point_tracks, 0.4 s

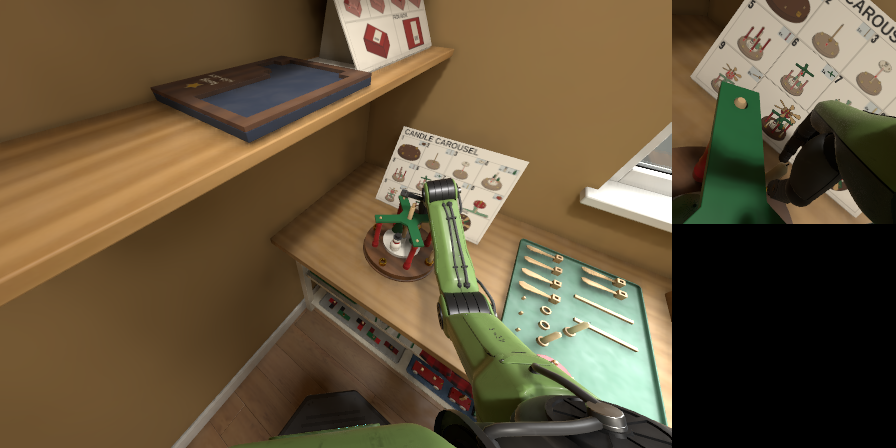R 296 -23 774, 0 66 75, 47 -66 59, 13, tips 15 27 125, 16 67 126, 6 43 73, -10 40 65. Base. Camera 642, 0 -68 -73
0: (431.7, 189.3, 0.684)
1: (419.5, 219.3, 0.764)
2: (421.8, 213.2, 0.783)
3: (0.015, 0.027, 0.125)
4: (0.016, 0.067, 0.126)
5: (0.006, 0.043, 0.073)
6: (-0.010, 0.040, 0.065)
base: (0.000, 0.000, 0.000)

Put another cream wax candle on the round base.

0: (433.1, 186.1, 0.675)
1: (420.5, 216.9, 0.756)
2: (422.8, 210.7, 0.775)
4: (0.015, 0.066, 0.125)
5: (0.006, 0.044, 0.075)
